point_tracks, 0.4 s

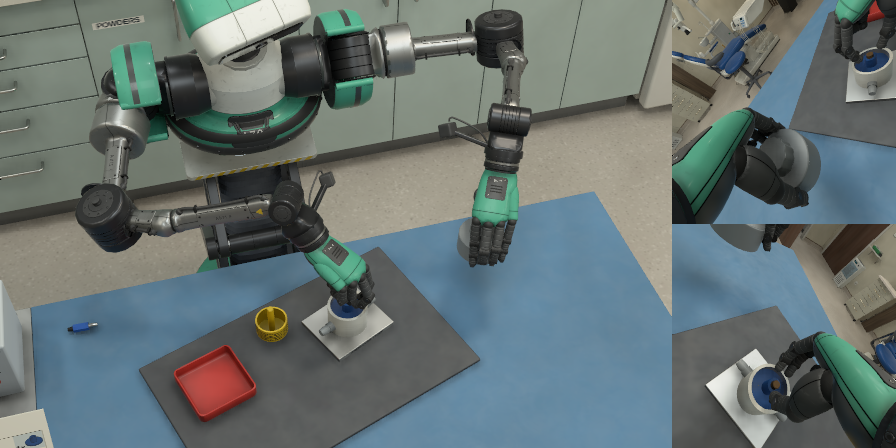R 20 123 1689, 2 67 74, 87 36 -35, 27, tips 15 27 124, 24 68 125, 6 69 125, -10 40 66, -21 39 60. L 255 28 1697, 0 68 74, 23 -72 66, 79, tips 15 1 125, 21 -97 127, 4 -89 126, -12 -92 122, -27 -93 108. Base. Camera 2294, -1 -67 -74
0: (345.7, 248.5, 1.600)
1: (335.0, 287.7, 1.697)
2: (358.0, 297.8, 1.681)
3: (0.015, 0.027, 0.124)
4: (0.024, 0.068, 0.125)
5: (0.006, 0.069, 0.125)
6: (-0.010, 0.040, 0.066)
7: (-0.021, 0.039, 0.060)
10: (486.8, 191.2, 1.609)
11: (482.4, 218.5, 1.730)
12: (475.3, 259.3, 1.665)
13: (0.015, 0.001, 0.125)
14: (0.021, -0.097, 0.127)
15: (0.004, -0.089, 0.126)
16: (-0.012, -0.092, 0.122)
17: (-0.027, -0.093, 0.108)
base: (0.000, 0.000, 0.000)

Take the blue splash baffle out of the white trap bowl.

0: (345.2, 256.2, 1.614)
1: (334.4, 294.4, 1.712)
2: (357.9, 304.8, 1.695)
3: (0.015, 0.025, 0.124)
10: (486.9, 191.0, 1.609)
11: (481.9, 221.4, 1.725)
12: (475.9, 255.9, 1.670)
13: (0.016, -0.018, 0.127)
14: (0.021, -0.090, 0.128)
15: (0.004, -0.082, 0.125)
